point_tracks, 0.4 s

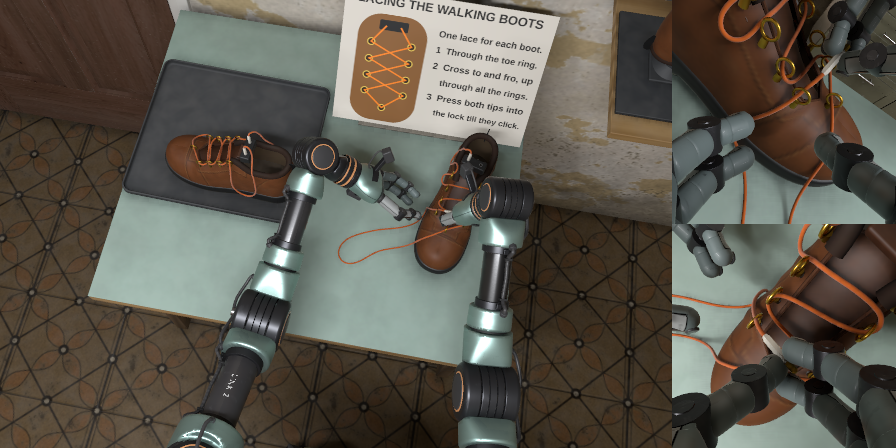R 235 -17 1364, -17 10 98, 92 -34 19, 0, tips 0 -7 146, 12 7 147, -12 2 146. L 151 -38 1400, 81 38 45, 10 67 -74, 36, tips 0 27 146, 12 -26 147, -12 -26 147. Base. Camera 2144, 1 -36 -93
0: (478.7, 206.9, 1.246)
1: (451.2, 216.1, 1.362)
2: (460.4, 212.6, 1.366)
3: (0.000, -0.007, 0.146)
4: (0.012, 0.007, 0.147)
5: (-0.012, 0.002, 0.146)
10: (363.2, 179.7, 1.346)
11: (413.4, 213.3, 1.380)
12: (408.2, 195.0, 1.421)
13: (0.000, 0.027, 0.146)
14: (0.012, -0.026, 0.147)
15: (-0.012, -0.026, 0.147)
base: (0.000, 0.000, 0.000)

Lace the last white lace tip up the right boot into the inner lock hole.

0: (482.1, 207.0, 1.238)
1: (454.2, 216.3, 1.354)
2: (463.4, 212.8, 1.358)
3: (0.000, 0.000, 0.142)
4: (0.012, 0.001, 0.144)
5: (-0.012, -0.002, 0.144)
10: (363.3, 179.8, 1.346)
11: (413.4, 213.4, 1.380)
12: (408.3, 195.0, 1.421)
13: (0.000, 0.027, 0.145)
